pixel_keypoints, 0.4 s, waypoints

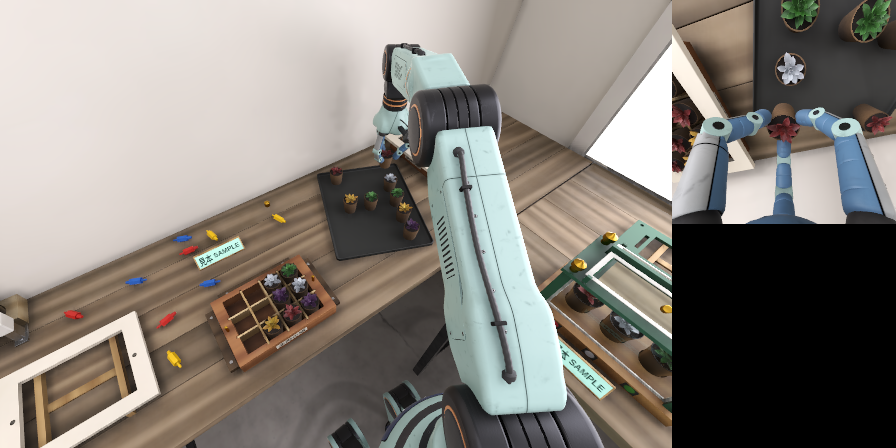R 142 -198 892, 0 63 78, -98 -15 11, 33, tips 0 -25 146, 21 12 147, -21 12 146. Base. Camera 657, 0 -63 -78

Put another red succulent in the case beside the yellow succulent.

R545332408546395418532392417t500506498i492496497m507496497
